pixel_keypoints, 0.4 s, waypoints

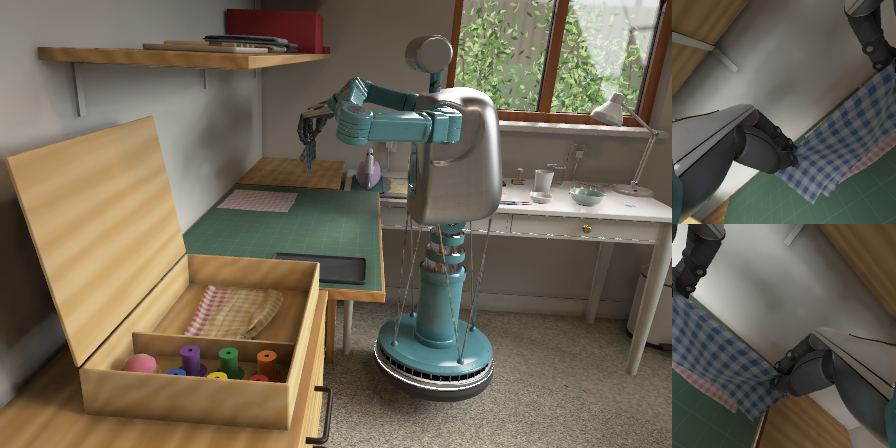R -88 -336 1863, -30 90 33, -95 -30 -4, 0, tips 16 38 125, 25 48 125, 8 49 126. L -100 -280 1694, -29 90 32, 95 30 4, 0, tips 15 -37 125, 24 -48 125, 5 -47 126. Base. Camera 532, 4 -95 -32

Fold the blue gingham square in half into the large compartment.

R485316500t501520493i496491496m498491495 L479323500t502481493i497507497m500508495 B500533500
